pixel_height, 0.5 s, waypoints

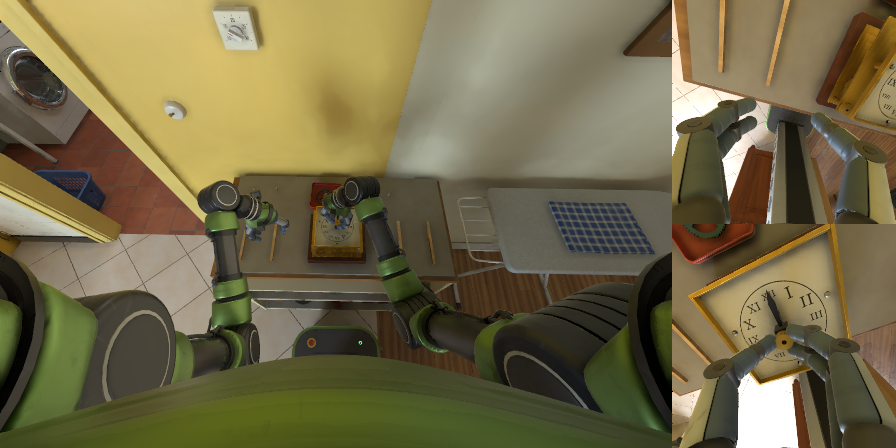R 5 787 407, 2 100 -1, 95 -2 -32, 9, tips 0 -16 145, 12 11 146, -12 10 146. L -208 739 343, 0 100 0, 98 0 17, 60, tips 0 39 146, 12 -38 147, -12 -38 146. Base. Head 0 63. Camera 953, 0 89 45, 100 0 0

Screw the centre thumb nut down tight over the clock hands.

R336221167502541501504t500498500i500502500m500502500 L270232214t500500500i500500500m500499500 B500500500
